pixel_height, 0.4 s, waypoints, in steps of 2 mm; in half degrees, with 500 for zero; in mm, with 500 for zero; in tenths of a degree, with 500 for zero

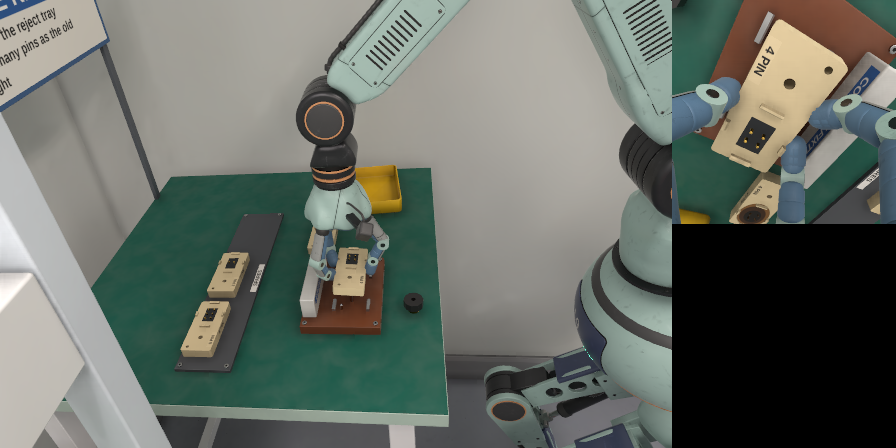R -42 513 611, -1 100 -5, -99 -1 11, 41, tips 0 -39 147, 16 17 142, -16 17 142. Base. Camera 1376, -6 58 82, 99 10 0

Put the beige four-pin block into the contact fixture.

R344270427500500498486t500526491i489485493m511485492
